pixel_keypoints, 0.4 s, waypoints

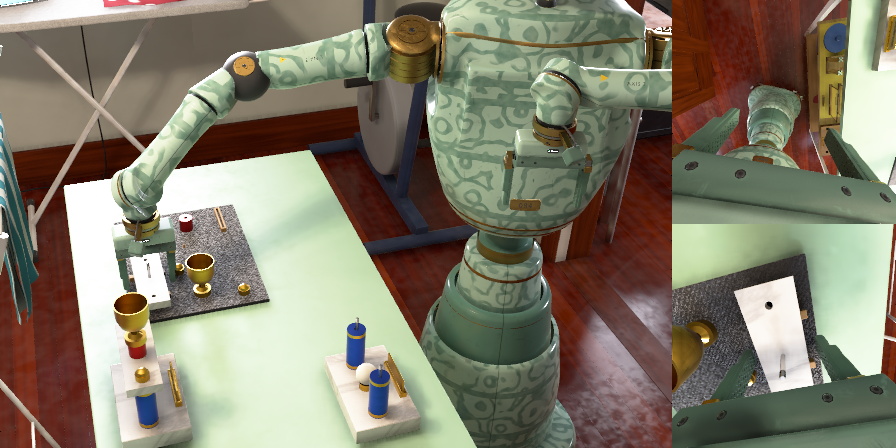R -360 105 1762, -1 82 57, -96 16 -25, 77. L 350 -44 1556, -1 82 58, -100 -4 3, 110. Base. Camera 1139, 1 -82 -58

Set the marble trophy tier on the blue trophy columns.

R307504500329575497298583502 L714368500 B500500500
